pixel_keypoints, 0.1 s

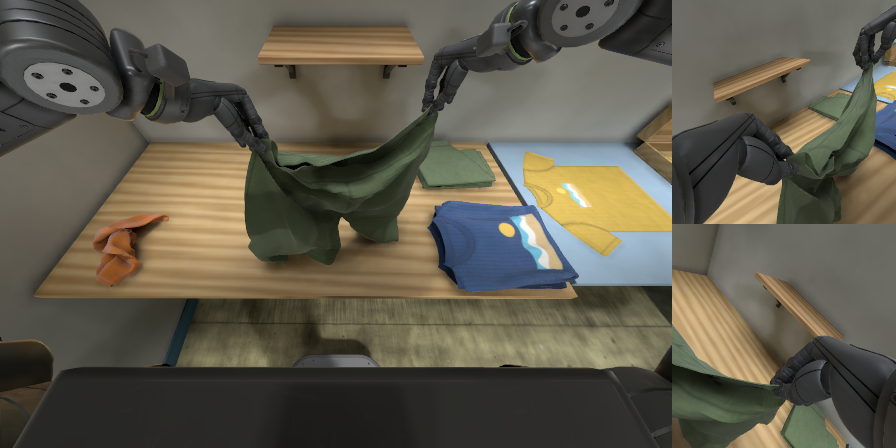R 162 -201 384, -15 50 85, -34 -84 43, 0, tips 8 35 104, 19 40 105, 4 48 106, -11 38 102, -24 40 92. L -115 -126 349, 45 54 71, -19 84 -51, 0, tips 13 -31 105, 18 -42 105, 2 -42 105, -10 -38 102, -23 -40 91. Base. Head 0 55. Camera 642, 0 -57 -82

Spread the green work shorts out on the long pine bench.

R653153373601318398594308402t508528486i496484492m500490495r500500500l500500500 L324210406404359423410347426t503471486i498518492m502508495r500500500 B500500500
